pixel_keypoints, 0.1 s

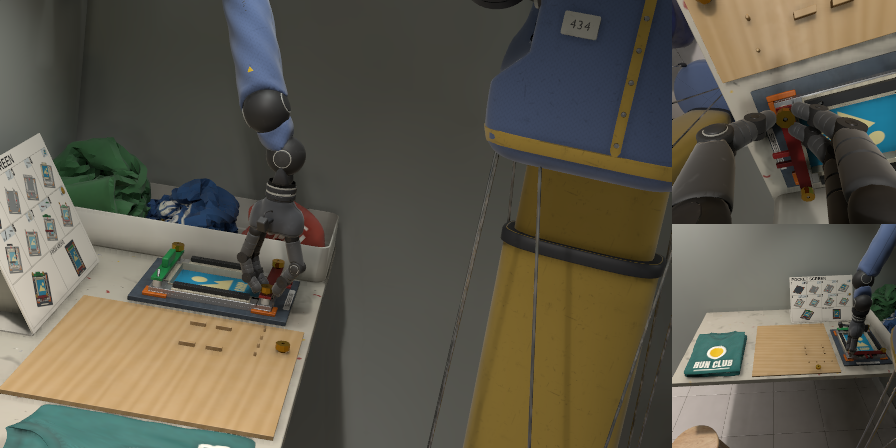R -134 117 2128, -14 95 29, -91 -24 34, 17, tips 0 -22 177, 15 19 178, -15 17 179. Camera 803, 15 -95 -28

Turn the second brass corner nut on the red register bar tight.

R440501500436588501428584498t500510497i500494498m500497498
